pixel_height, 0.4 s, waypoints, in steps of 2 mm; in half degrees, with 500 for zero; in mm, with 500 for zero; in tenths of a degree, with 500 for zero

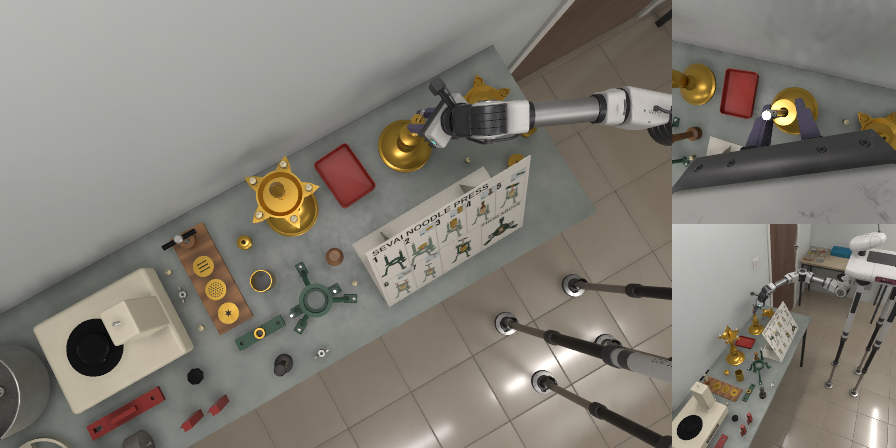R 185 1063 349, -45 85 27, 56 3 83, 31. Base. Camera 2056, 0 99 10, 100 0 0

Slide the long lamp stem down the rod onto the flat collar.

R415124480500500500488 B500500500
